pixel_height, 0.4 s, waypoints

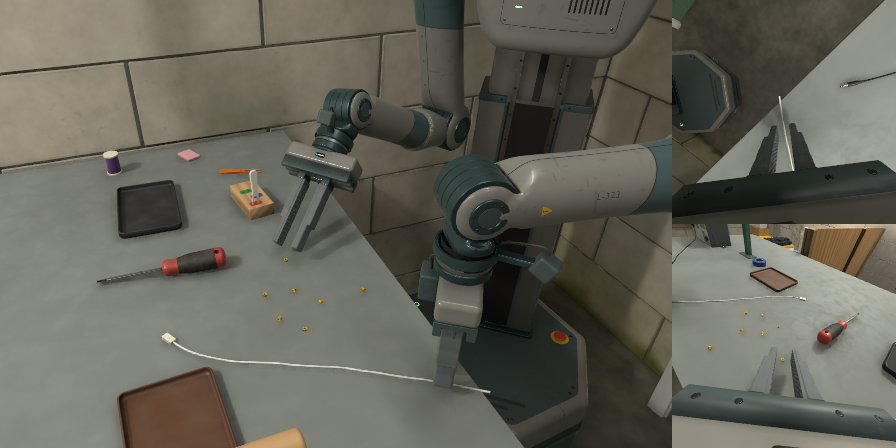R -72 547 751, -38 62 -69, -88 0 48, 26. L 146 553 483, 0 100 0, -23 0 -97, 21. Camera 583, 1 56 83, 100 -1 0

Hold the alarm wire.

R288239036 L437374014499499500497
